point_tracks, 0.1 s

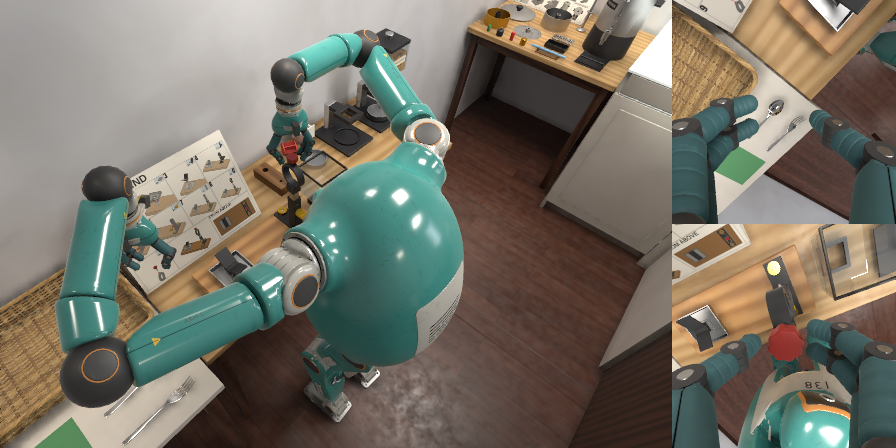R -117 -178 1078, -5 62 79, 89 -33 31, 39, tips 0 -29 146, 12 27 146, -12 27 147. L -395 81 878, -4 61 79, 99 10 -2, 44, tips 0 31 146, 12 -30 147, -12 -30 147. Base. Camera 1059, 4 -62 -79
0: (288.6, 117.8, 0.983)
1: (280.1, 158.4, 1.068)
2: (300.8, 152.1, 1.087)
3: (0.000, -0.029, 0.146)
4: (0.012, 0.027, 0.146)
5: (-0.012, 0.027, 0.147)
10: (130.3, 227.0, 0.784)
11: (164.8, 262.5, 0.878)
12: (135.3, 259.4, 0.879)
13: (0.000, 0.031, 0.146)
14: (0.012, -0.030, 0.147)
15: (-0.012, -0.030, 0.147)
base: (0.000, 0.000, 0.000)

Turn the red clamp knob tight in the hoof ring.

0: (288.8, 117.8, 0.983)
1: (280.5, 158.3, 1.068)
2: (300.6, 152.2, 1.086)
3: (0.000, -0.027, 0.146)
4: (0.012, 0.026, 0.146)
5: (-0.012, 0.025, 0.147)
10: (130.4, 227.0, 0.784)
11: (164.8, 262.5, 0.878)
12: (135.3, 259.4, 0.879)
